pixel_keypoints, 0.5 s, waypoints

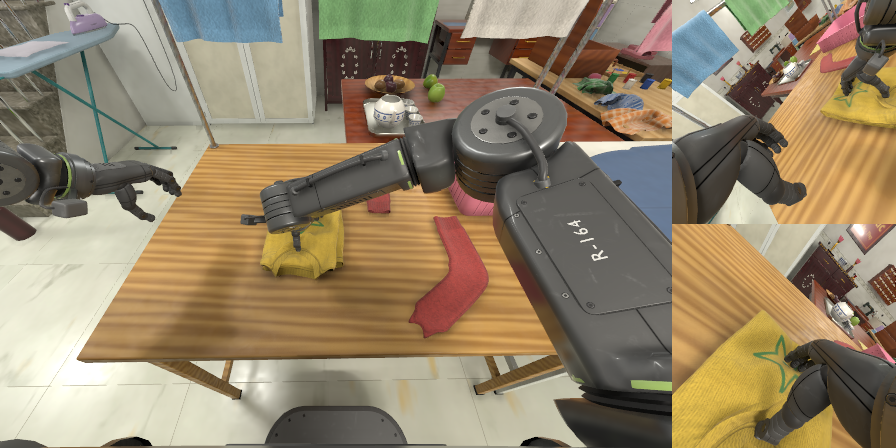R -78 20 583, 0 67 75, 15 -74 66, 81, tips 13 -6 103, 18 89 104, 3 89 105, -10 90 102, -23 88 86. L -324 -38 457, 8 54 84, -41 78 -47, 50, tips 13 -8 104, 17 -71 105, 3 -70 105, -11 -71 102, -23 -73 92. Base. Head 0 48. Camera 1247, 0 -67 -75

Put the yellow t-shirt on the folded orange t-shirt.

R461454500t500500500i500500500m500499500r500500500l500500500 L272393500t500500500i500500500m500500500r500500500l500500500 B492500500
